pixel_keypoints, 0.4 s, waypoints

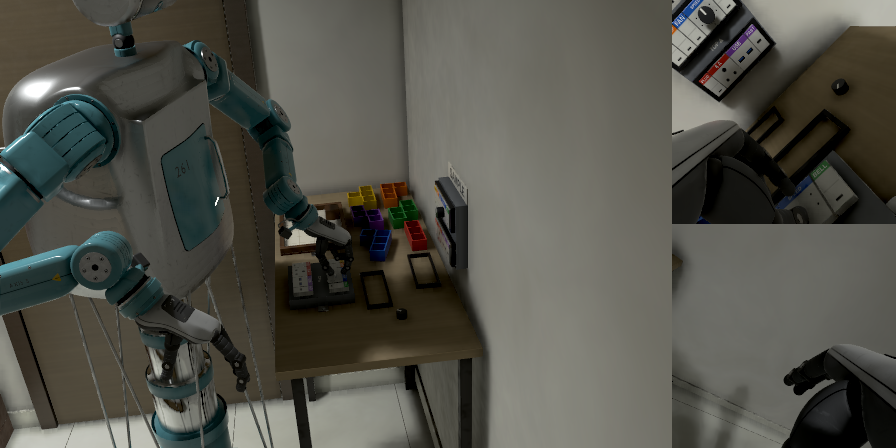R -190 218 987, 8 90 43, 97 2 -23, 96, tips 15 -12 123, 21 106 124, 4 106 125. L 3 107 1595, 9 90 44, -99 11 -2, 5, tips 16 -32 123, 16 -61 124, 6 -44 73. Base. Camera 841, -8 -90 -43

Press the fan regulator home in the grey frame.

R354619500 L496508505493578505507575505t499505501i499495501m500500502
